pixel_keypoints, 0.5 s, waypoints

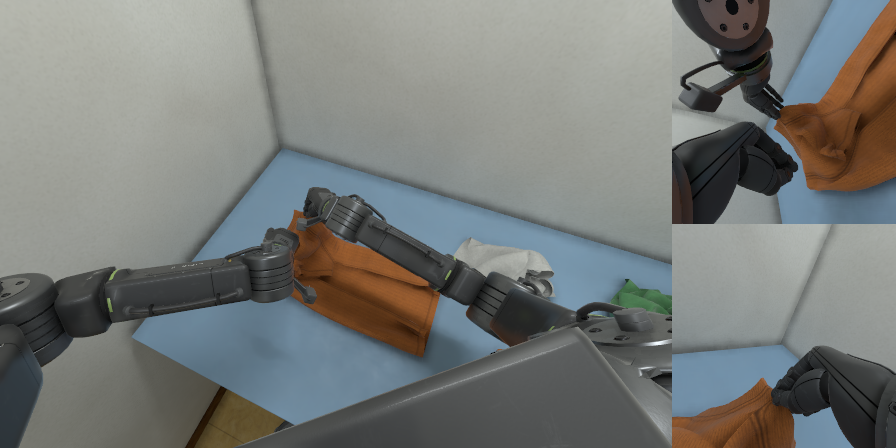R -68 -27 722, -38 40 83, -14 -92 37, 0, tips 12 36 105, 18 39 104, 2 43 107, -11 38 102, -24 40 92. L -119 71 634, -36 41 84, -31 80 -51, 0, tips 11 -38 102, 20 -41 105, 2 -42 106, -11 -42 102, -23 -44 92. Base. Head -17 54. Camera 1495, 0 -58 -81

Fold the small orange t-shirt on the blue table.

R492446492473487492473476492t506534480i498484491m502485492r500500500l500500500 L460518491443555491447543491t500500500i499500500m500500500r500500500l500500500 B500500500 E500500
